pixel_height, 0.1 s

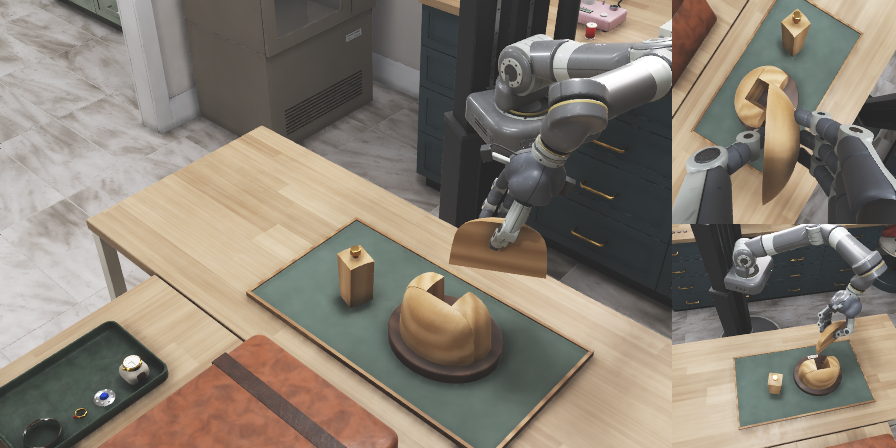R 263 937 1145, -33 94 9, 27 0 96, 36, tips 0 -31 175, 30 20 178, 0 28 178, -30 27 178. Base. Camera 1198, -2 62 78, 100 3 0

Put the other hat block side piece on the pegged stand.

R492227240501519500486t500530489i500484494m500484495r500483495 B500500500
